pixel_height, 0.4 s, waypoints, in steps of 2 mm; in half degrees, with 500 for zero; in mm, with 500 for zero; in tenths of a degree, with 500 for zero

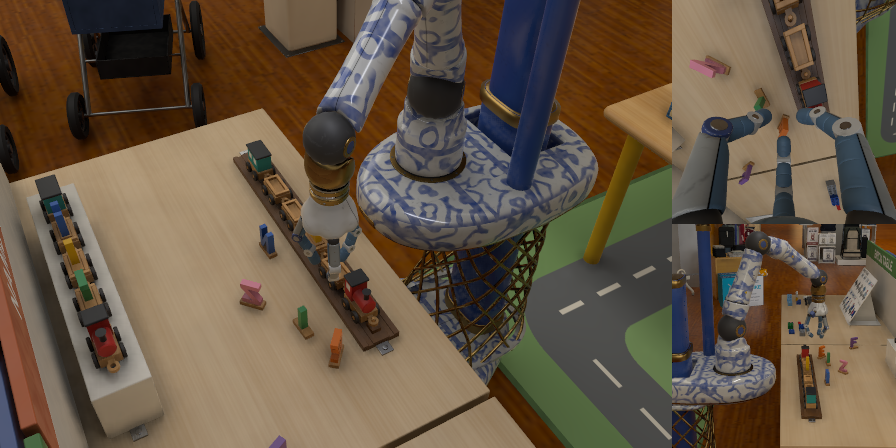R -10 830 769, 0 100 0, 93 0 -36, 34, tips 0 -25 147, 22 12 147, -22 12 147. Base. Camera 1796, 0 70 72, 100 0 0

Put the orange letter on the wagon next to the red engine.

R335301473502484500500t500500500i500500500m501499500 B500500500
